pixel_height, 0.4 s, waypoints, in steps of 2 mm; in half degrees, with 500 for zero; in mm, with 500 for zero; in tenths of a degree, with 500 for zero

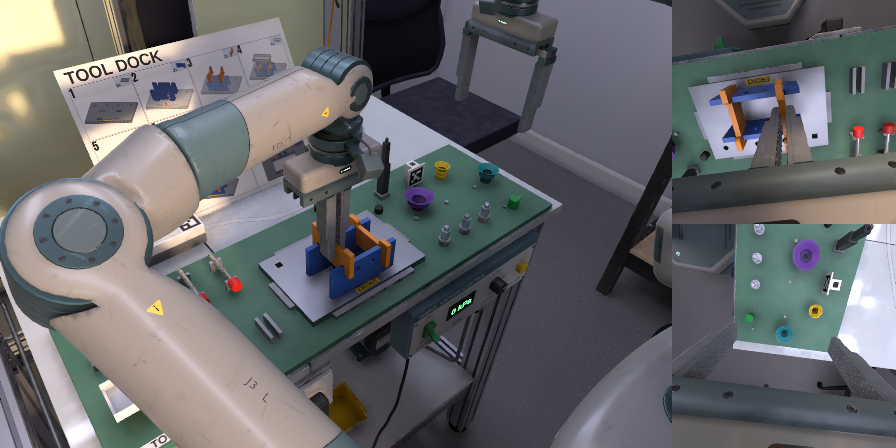R 277 435 825, 0 100 0, -61 0 79, 128. L 3 531 571, 0 100 0, -79 0 -61, 7. Base. Camera 1485, 1 65 76, 100 -2 0

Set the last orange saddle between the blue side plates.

R491107525 L332252471500500500493 B500500500
